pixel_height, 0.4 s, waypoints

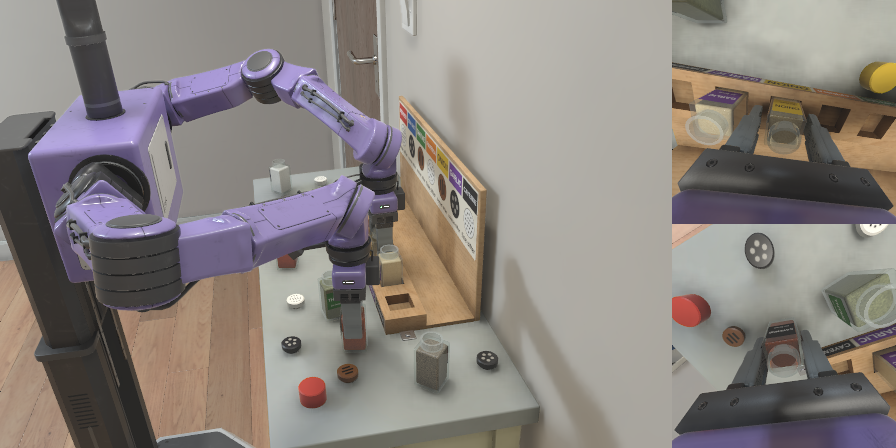R -14 607 793, 0 100 0, 6 0 100, 45. L 46 596 1012, 0 100 0, -14 0 99, 58. Base. Camera 660, -3 47 88, 100 7 0

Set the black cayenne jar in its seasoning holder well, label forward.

R353315061500501500490 L380239074500499500500 B500500500
